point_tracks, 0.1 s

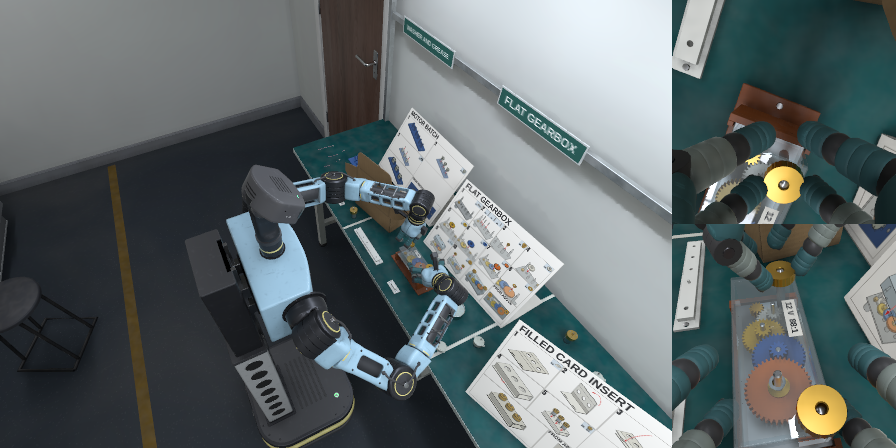R 303 149 1391, -19 -23 96, 96 -23 14, 72, tips 18 -44 131, 19 44 131, -19 33 132, -19 -35 132. L 263 60 1455, -5 57 82, 70 -57 44, 11, tips 19 15 130, 19 -12 129, -19 -18 131, -19 17 131. Base. Camera 1259, -4 -64 -76
0: (436.9, 278.3, 1.276)
1: (409.7, 269.0, 1.385)
2: (434.3, 262.7, 1.397)
3: (0.018, -0.044, 0.131)
4: (0.019, 0.044, 0.131)
5: (-0.019, 0.033, 0.132)
6: (-0.019, -0.035, 0.132)
10: (414.3, 220.5, 1.356)
11: (409.8, 237.0, 1.462)
12: (404.6, 242.0, 1.448)
13: (0.019, 0.015, 0.130)
14: (0.019, -0.012, 0.129)
15: (-0.019, -0.018, 0.131)
16: (-0.019, 0.017, 0.131)
base: (0.000, 0.000, 0.000)

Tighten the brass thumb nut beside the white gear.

0: (437.0, 278.3, 1.277)
1: (409.8, 269.1, 1.385)
2: (434.4, 262.8, 1.397)
5: (-0.019, 0.021, 0.131)
6: (-0.019, -0.022, 0.131)
10: (414.0, 220.4, 1.358)
11: (408.5, 237.7, 1.461)
12: (405.1, 240.9, 1.452)
13: (0.019, -0.004, 0.120)
14: (0.019, 0.013, 0.113)
15: (-0.019, 0.015, 0.112)
16: (-0.019, -0.016, 0.112)
